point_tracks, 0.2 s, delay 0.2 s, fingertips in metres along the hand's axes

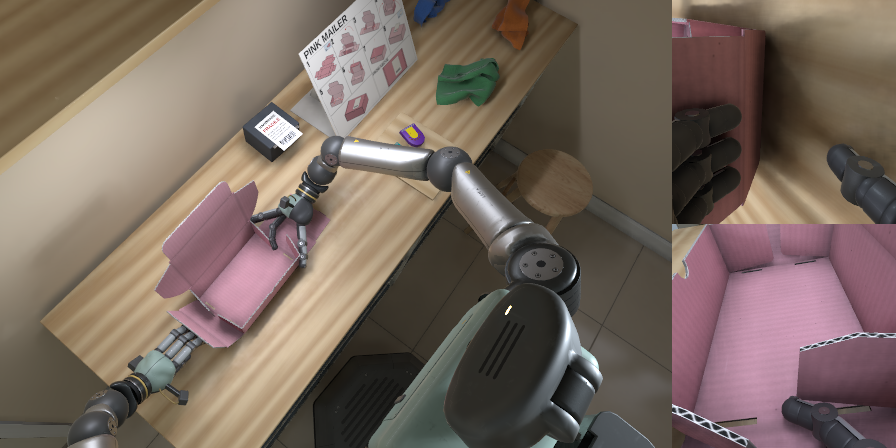R -161 57 1219, -54 84 5, -80 -53 27, 126, tips 0 -93 135, 23 103 129, 0 101 131, -23 4 143. L -339 285 1085, 39 -29 87, -41 79 45, 55, tips 0 37 145, 23 -35 147, 0 -35 147, -23 -36 147. Base. Camera 1999, 5 -40 -91
0: (297.7, 206.1, 1.214)
1: (294.9, 260.6, 1.200)
2: (251.6, 230.0, 1.238)
3 thumb: (0.000, -0.093, 0.135)
4 index: (0.023, 0.103, 0.129)
5 middle: (0.000, 0.101, 0.131)
6 ring: (-0.023, 0.004, 0.143)
10: (149.9, 376.0, 0.980)
11: (183.9, 357.0, 1.102)
12: (192.7, 335.1, 1.068)
13 thumb: (0.000, 0.037, 0.145)
14 index: (0.023, -0.035, 0.147)
15 middle: (0.000, -0.035, 0.147)
16 ring: (-0.023, -0.036, 0.147)
base: (0.000, 0.000, 0.000)

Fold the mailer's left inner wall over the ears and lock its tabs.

0: (297.7, 207.3, 1.218)
1: (294.8, 261.6, 1.204)
2: (251.9, 231.0, 1.244)
3 thumb: (0.000, -0.090, 0.137)
4 index: (0.023, 0.105, 0.127)
6 ring: (-0.023, 0.011, 0.145)
10: (167.6, 355.5, 0.999)
11: (200.9, 333.8, 1.118)
12: (208.0, 313.6, 1.077)
14 index: (0.023, -0.036, 0.147)
